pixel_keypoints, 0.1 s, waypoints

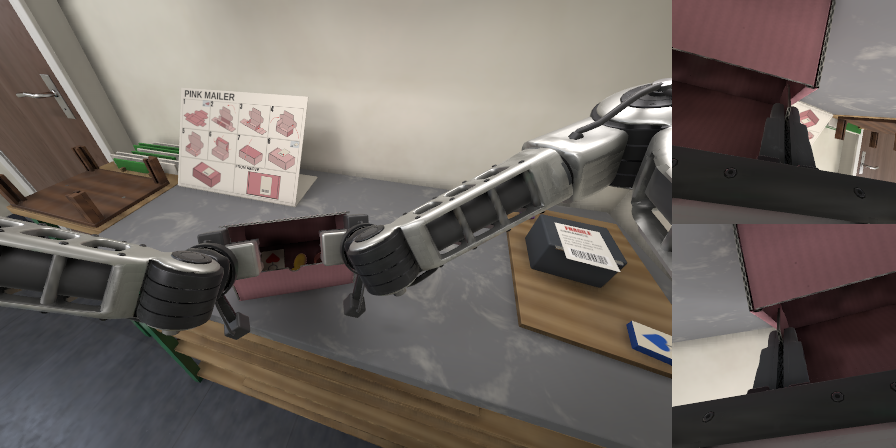R 17 24 472, -16 -7 98, -98 8 -16, 2. L -180 48 443, -16 -7 98, -98 16 -14, 2. Base. Head -11 39. Camera 1217, 0 -78 -63

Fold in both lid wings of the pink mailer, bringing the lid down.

R524531502516515504498518499 L377560509394540507404537506 B500500500 E501500
